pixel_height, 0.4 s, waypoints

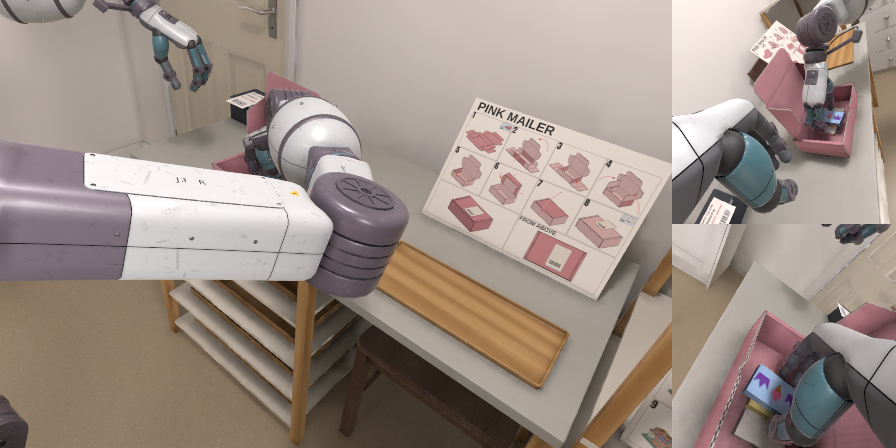R -118 590 940, 11 99 7, -58 1 81, 57, tips 21 19 153, 30 97 155, 6 96 155. L -329 417 1074, 7 100 0, -100 7 7, 25, tips 21 -36 153, 30 -81 154, 6 -81 154. Base. Camera 641, 5 60 80, 100 -9 0

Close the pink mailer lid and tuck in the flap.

R265170075500500500507t500495500i499505500m500505500 L184082224500500500501t500500500i500500500m500500500 B500500500
